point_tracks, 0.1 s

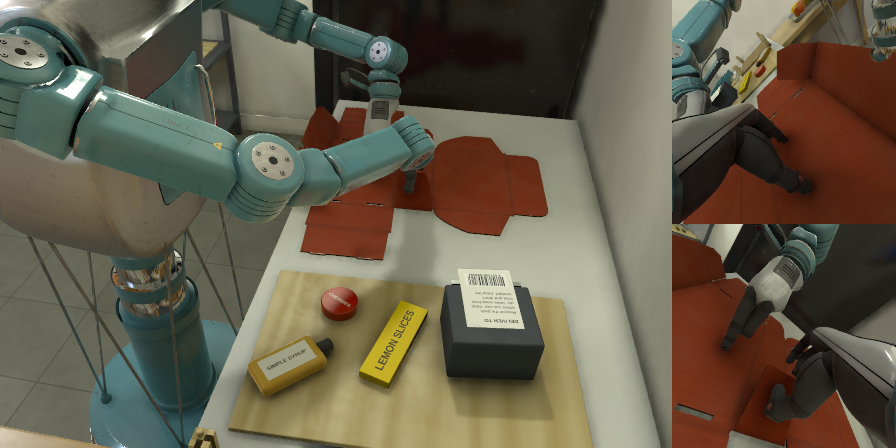R 156 -93 1135, 9 61 79, 35 -76 55, 24, tips 16 21 106, 16 75 107, 6 43 74. L 79 -123 1199, 2 79 61, 11 -61 78, 45, tips 15 -1 126, 15 -79 129, 6 -44 67. Base. Camera 675, -1 -78 -63
0: (414.7, 131.3, 1.040)
1: (410.6, 183.8, 1.123)
2: (416.7, 168.1, 1.147)
3: (0.016, 0.021, 0.106)
4: (0.016, 0.075, 0.107)
5: (0.006, 0.043, 0.074)
10: (374.2, 112.3, 1.125)
11: (373.7, 156.3, 1.225)
12: (371.7, 172.7, 1.174)
13: (0.015, -0.001, 0.126)
14: (0.015, -0.079, 0.129)
15: (0.006, -0.044, 0.067)
base: (0.000, 0.000, 0.000)

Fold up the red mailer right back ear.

0: (415.5, 136.4, 1.054)
1: (411.7, 188.0, 1.137)
2: (417.9, 171.5, 1.162)
3: (0.015, 0.018, 0.107)
4: (0.016, 0.076, 0.107)
10: (373.5, 119.4, 1.138)
11: (372.1, 164.2, 1.231)
12: (370.6, 176.8, 1.193)
13: (0.015, -0.007, 0.127)
14: (0.015, -0.086, 0.129)
15: (0.006, -0.044, 0.065)
